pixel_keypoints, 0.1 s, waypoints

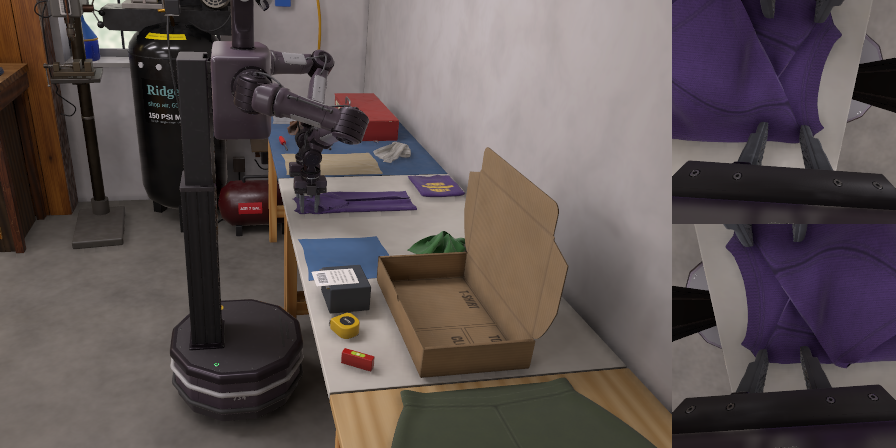R -95 -54 2142, -5 86 51, 98 -4 17, 39. L -117 -111 2258, -2 94 35, -99 4 -17, 39. Base. Camera 902, 4 -90 -43

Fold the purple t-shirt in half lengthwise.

R474431500465476501480476500 L468408500461455501474454500 B500500500
